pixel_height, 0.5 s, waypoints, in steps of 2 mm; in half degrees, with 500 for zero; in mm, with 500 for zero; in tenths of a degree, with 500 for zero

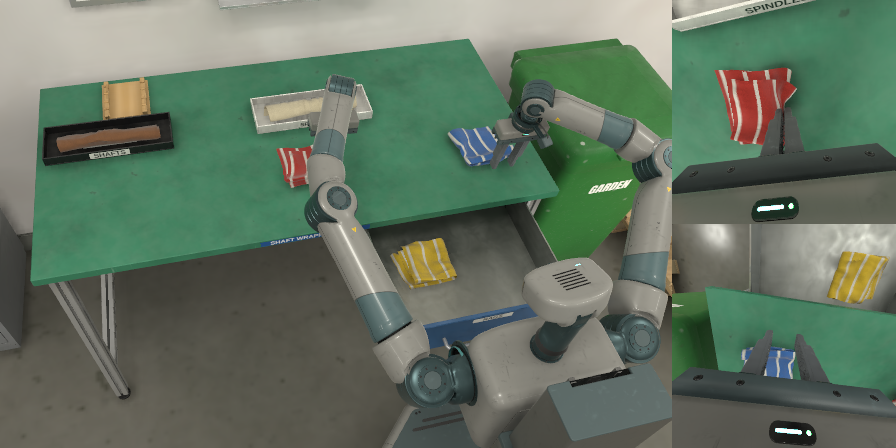R 513 1225 1156, -4 99 13, -97 0 -24, 40. L 33 1297 1219, -11 99 4, 96 10 25, 3. Base. Camera 2195, 4 80 60, 100 -5 0

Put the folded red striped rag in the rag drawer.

R494151485501500499503 L360135506493496516501 B500500500
